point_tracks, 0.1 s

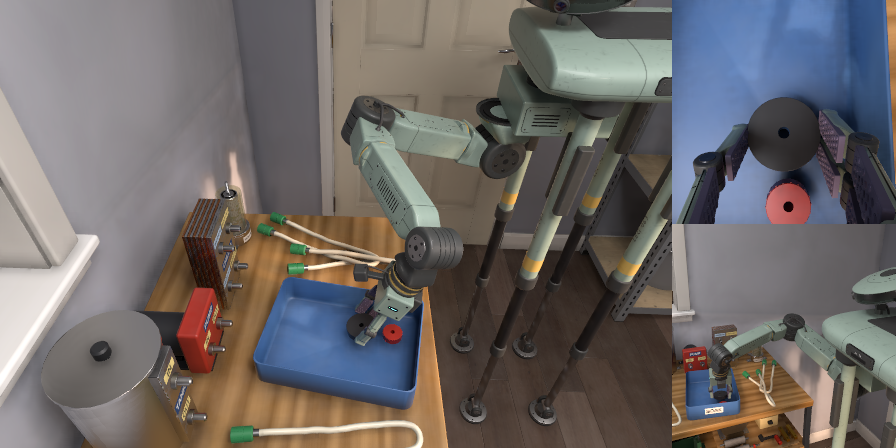R 58 193 890, -39 63 67, 20 -65 73, 57. Base. Camera 774, -1 -76 -66
0: (394.4, 289.5, 0.810)
1: (361.6, 338.9, 0.862)
2: (367.6, 307.0, 0.918)
base: (0.000, 0.000, 0.000)

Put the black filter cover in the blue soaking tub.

0: (393.3, 294.4, 0.821)
1: (360.2, 346.3, 0.867)
2: (367.3, 308.8, 0.934)
